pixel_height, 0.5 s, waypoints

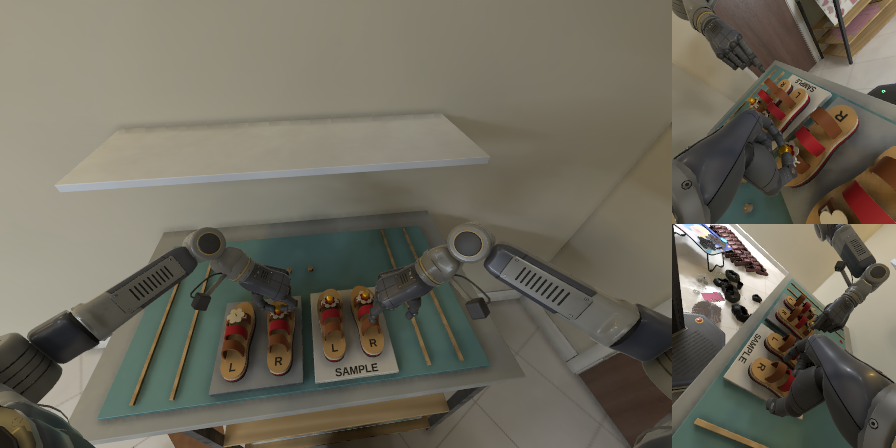R 119 531 277, 0 100 0, -99 0 -12, 43, tips 15 7 125, 15 87 125, 7 43 74, -10 40 66, -22 39 59. L -136 583 324, 7 100 -1, -99 7 10, 3, tips 21 -34 106, 18 -59 108, 7 -45 62, -10 -43 56, -22 -42 51. Base. Camera 669, 0 68 73, 100 0 0

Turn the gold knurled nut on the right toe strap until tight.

R390316139500500500499t500499500m500500500r500500500l500500500 L280310084500543500497t497481489i504520486m500500500r500500500l501501501 B500500500
